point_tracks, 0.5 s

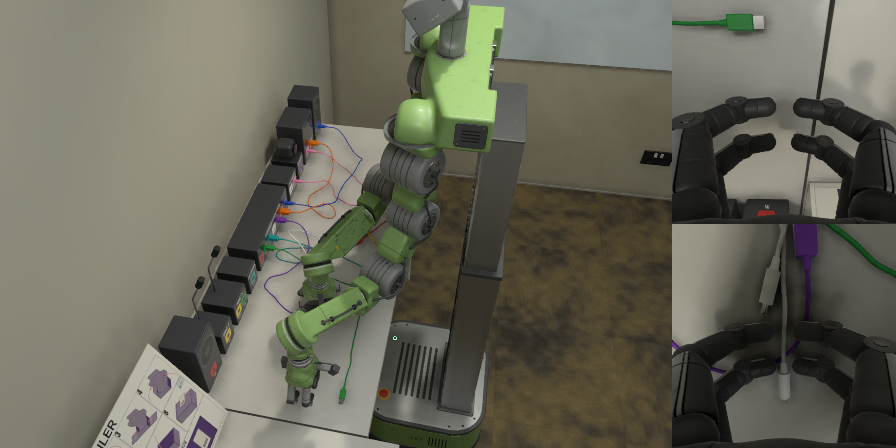R -47 234 1762, 0 52 86, 99 -11 6, 14, tips 18 -15 131, 18 15 130, -18 15 131, -18 -15 131. L -75 418 1476, 4 72 70, -23 69 -69, 13, tips 19 15 130, 18 -15 131, -18 -15 130, -18 15 131. Base. Camera 2249, -4 -72 -70
0: (318.0, 284.4, 1.660)
1: (313.6, 302.4, 1.761)
2: (324.8, 301.0, 1.763)
3: (0.018, -0.015, 0.131)
4: (0.018, 0.015, 0.130)
5: (-0.018, 0.015, 0.131)
6: (-0.018, -0.015, 0.131)
10: (300.8, 364.2, 1.393)
11: (303.0, 396.6, 1.465)
12: (306.5, 384.9, 1.488)
13: (0.019, 0.015, 0.130)
14: (0.018, -0.015, 0.131)
15: (-0.018, -0.015, 0.130)
16: (-0.018, 0.015, 0.131)
base: (0.000, 0.000, 0.000)

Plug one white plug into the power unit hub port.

0: (318.1, 284.4, 1.660)
1: (315.4, 302.2, 1.762)
2: (323.1, 301.3, 1.763)
3: (0.018, -0.010, 0.131)
4: (0.018, 0.010, 0.130)
5: (-0.018, 0.009, 0.131)
6: (-0.018, -0.009, 0.131)
10: (300.8, 364.2, 1.393)
11: (303.0, 396.7, 1.465)
12: (306.6, 384.8, 1.488)
